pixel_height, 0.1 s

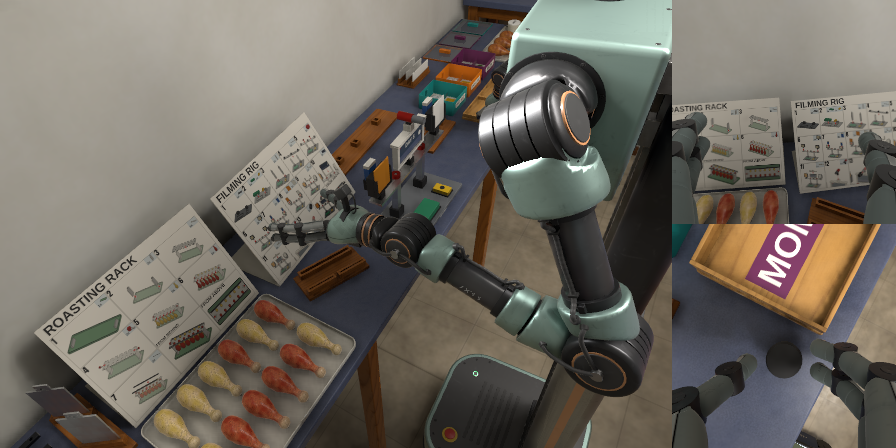R 444 954 1423, 2 94 34, 100 0 -6, 46, tips 0 -32 145, 12 30 146, -12 31 147. L -131 617 673, -80 18 57, 59 11 80, 126, tips 0 75 145, 12 -74 147, -12 -74 147. Base. Camera 1000, -8 69 72, 99 11 0

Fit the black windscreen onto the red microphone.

R492125031500500500484t500508500i500493500m500493500 L302212384500500500500 B500500500
